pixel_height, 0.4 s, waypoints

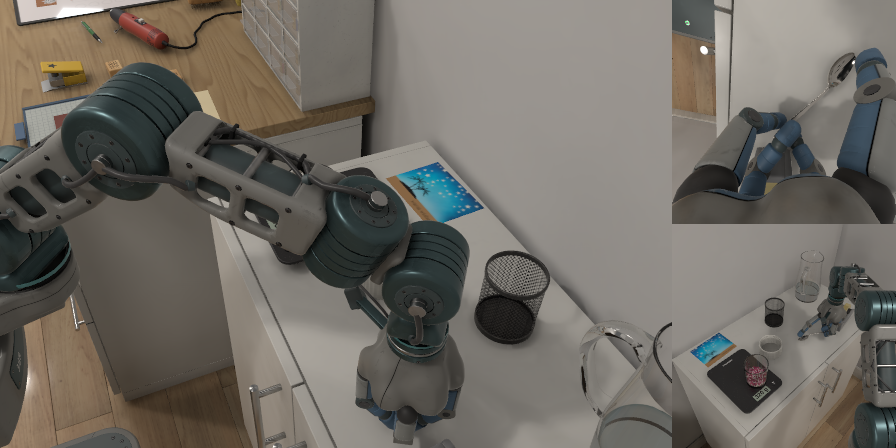R 84 685 406, 0 100 3, 99 1 -14, 0, tips 0 -8 157, 112 0 147, 0 9 157, 14 0 133. Camera 709, 1 68 73, 100 -1 0

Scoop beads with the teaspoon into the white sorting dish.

R401418025523500497501t500500500i500500501m500498500r500500500
